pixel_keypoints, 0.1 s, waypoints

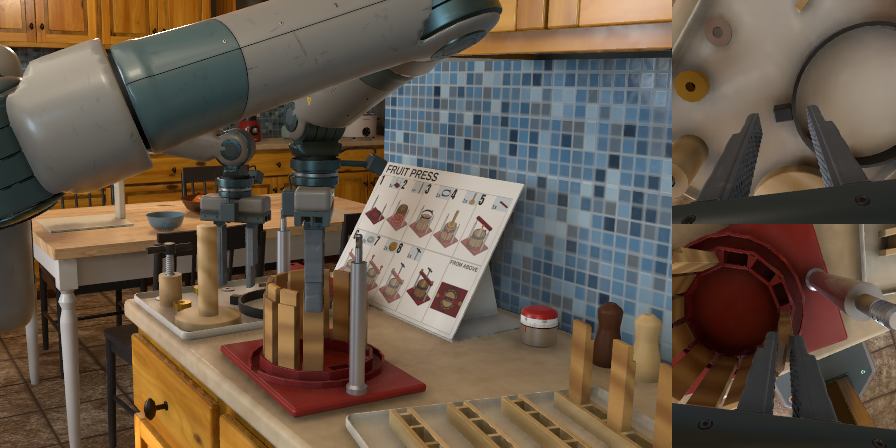R -31 109 1118, -1 98 18, -4 17 -98, 13. L -195 109 1555, -1 98 18, 97 5 -23, 46. Base. Camera 443, 1 -98 -18

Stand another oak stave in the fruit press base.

R478495502478617496477623507 L400492500415583500387580500 B500501500
